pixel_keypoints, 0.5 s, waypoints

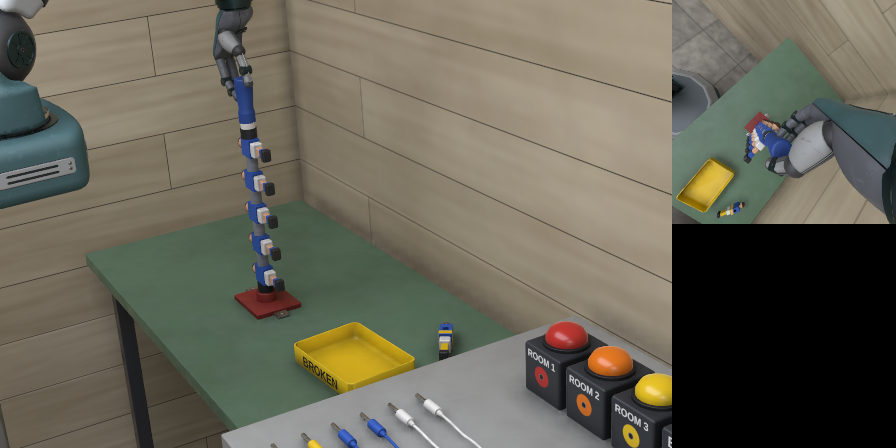R -162 -239 1955, 36 91 -21, -35 33 88, 35, tips 15 21 124, 21 71 125, 3 71 126. Base. Camera 1600, -8 -93 -37

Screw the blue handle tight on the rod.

R427200497401288504415301496t502516497i499490498m501494498 B500500500
